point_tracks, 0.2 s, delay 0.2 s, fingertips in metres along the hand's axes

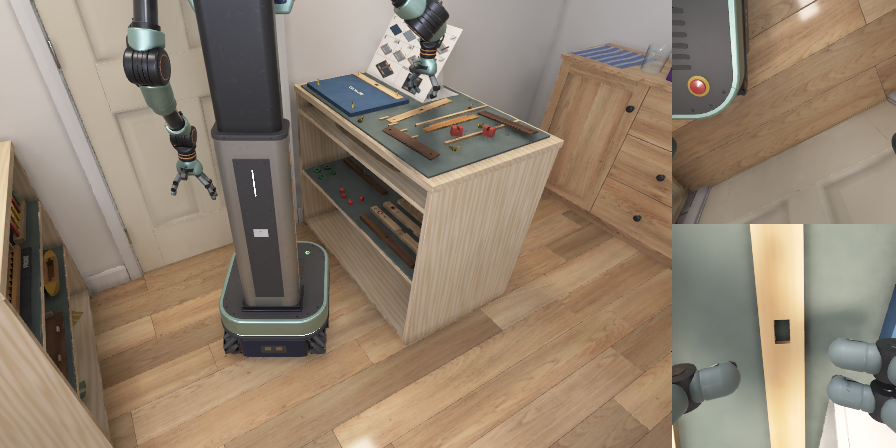R 332 -493 1595, 0 78 62, -62 -49 61, 46, tips 0 -32 130, 12 31 131, -12 31 131. L -525 -114 1534, -7 78 62, -100 -7 -2, 126, tips 0 75 145, 12 -74 147, -12 -74 147. Base. Camera 1480, 0 -78 -62
0: (425.6, 63.1, 1.520)
1: (427.8, 97.6, 1.575)
2: (414.9, 92.4, 1.615)
3 thumb: (0.000, -0.032, 0.130)
4 index: (0.012, 0.031, 0.131)
5 middle: (-0.012, 0.031, 0.131)
10: (188.1, 164.1, 1.460)
11: (173.2, 190.9, 1.533)
12: (212.9, 193.6, 1.536)
13 thumb: (0.000, 0.075, 0.145)
14 index: (0.012, -0.074, 0.147)
15 middle: (-0.012, -0.074, 0.147)
base: (0.000, 0.000, 0.000)

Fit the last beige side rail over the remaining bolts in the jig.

0: (424.5, 73.8, 1.543)
1: (426.7, 107.5, 1.598)
2: (414.0, 102.1, 1.638)
10: (188.1, 164.0, 1.460)
11: (173.2, 190.9, 1.533)
12: (212.9, 193.6, 1.536)
